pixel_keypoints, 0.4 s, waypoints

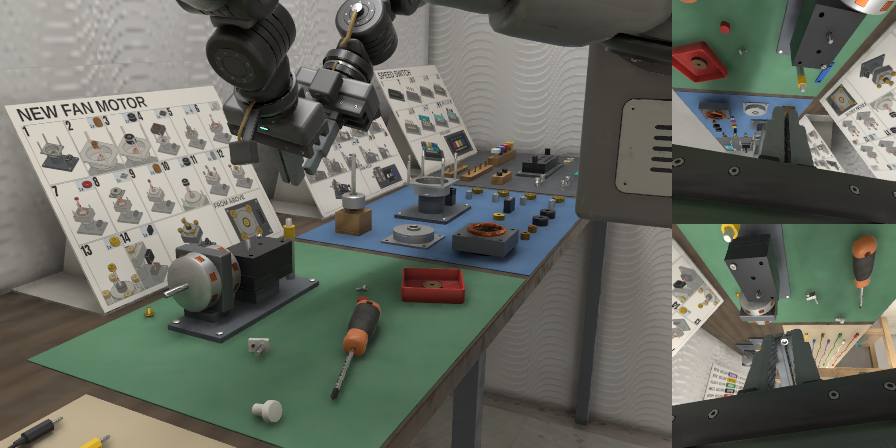R -43 -81 874, -41 88 -25, 88 30 -38, 18. L -55 -65 858, 15 58 80, -87 -31 38, 3. Base. Camera 345, -1 -96 -26

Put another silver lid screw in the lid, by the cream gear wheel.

R504290500459402497472408504 L434321501445417503467428498 B500500500
